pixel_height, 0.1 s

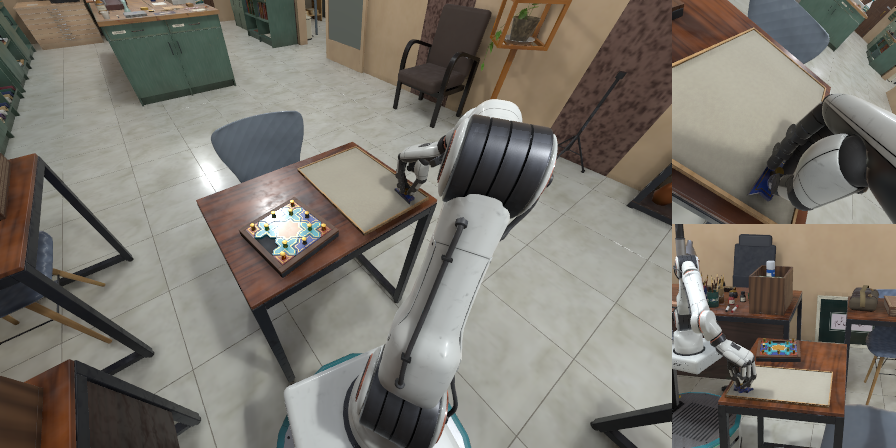R 243 569 703, 0 100 0, -61 0 80, 4, tips 21 52 177, 35 77 179, 9 78 178, -14 57 94, -30 56 85. Base. Camera 612, 0 73 69, 100 0 0

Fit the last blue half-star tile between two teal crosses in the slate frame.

R407187043500500500496t500503499i499501499m500499499r500500497l500500497 B500500500
